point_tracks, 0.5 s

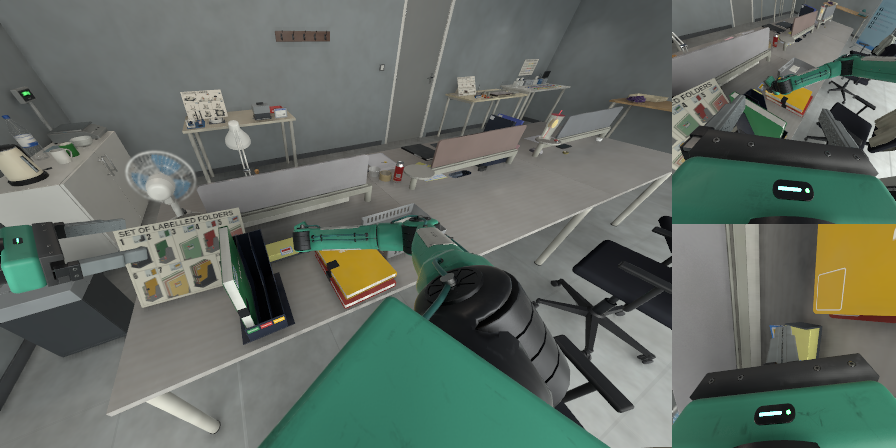R -121 42 965, -6 -5 100, 46 89 7, 0. L -367 26 391, 60 -18 78, 77 40 -50, 110. Base. Camera 791, 0 -77 -64
0: (304.7, 235.8, 0.845)
1: (305.9, 230.7, 0.964)
2: (308.0, 234.8, 0.966)
10: (5.1, 258.2, 0.298)
11: (137.3, 255.1, 0.359)
12: (115.0, 222.8, 0.424)
base: (0.000, 0.000, 0.000)

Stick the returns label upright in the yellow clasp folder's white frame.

0: (311.3, 217.3, 0.849)
1: (313.5, 224.0, 0.967)
2: (315.5, 228.0, 0.962)
10: (5.0, 258.1, 0.298)
11: (137.1, 255.0, 0.359)
12: (114.9, 222.8, 0.424)
